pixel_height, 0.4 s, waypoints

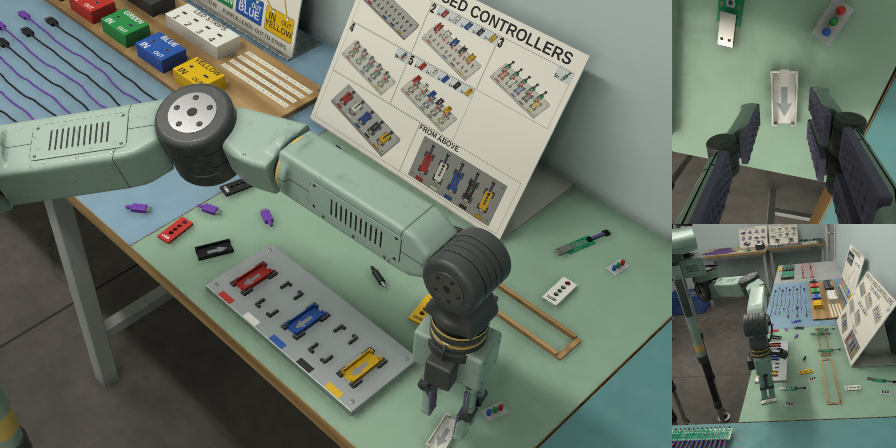R 133 950 665, 0 100 0, 85 0 -53, 36. Base. Camera 1006, 0 69 72, 100 0 0

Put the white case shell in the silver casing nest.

R444425022 B500500500
